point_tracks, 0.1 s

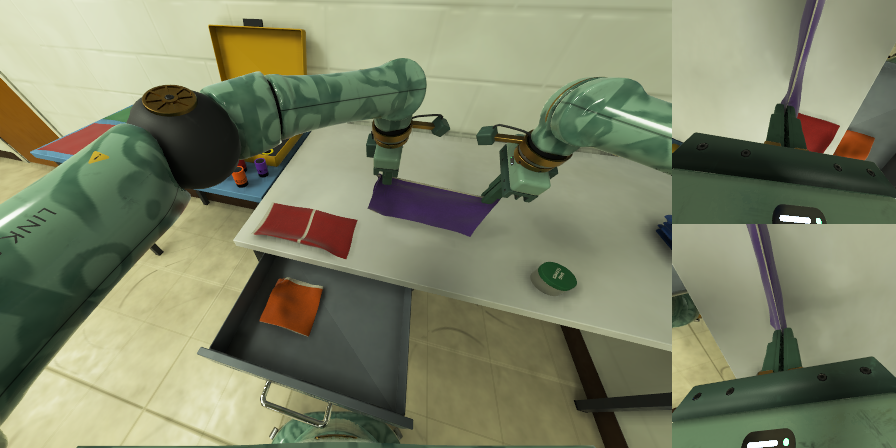R 332 -60 485, 0 43 90, 25 -88 41, 2. L 121 -108 524, 15 45 88, -25 88 -41, 3. Base. Head 0 49. Camera 1299, 0 -66 -75
0: (532.1, 157.2, 0.377)
1: (488.3, 199.8, 0.481)
2: (488.0, 191.2, 0.490)
10: (390.1, 136.0, 0.419)
11: (385.9, 180.7, 0.519)
12: (387.4, 172.9, 0.529)
base: (0.000, 0.000, 0.000)
head: (0.000, 0.849)

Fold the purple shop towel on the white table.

0: (537.1, 164.4, 0.359)
1: (490.6, 207.8, 0.462)
2: (490.2, 199.1, 0.472)
10: (388.2, 141.7, 0.401)
11: (384.0, 187.2, 0.501)
12: (385.4, 179.7, 0.510)
head: (-0.002, 0.849)
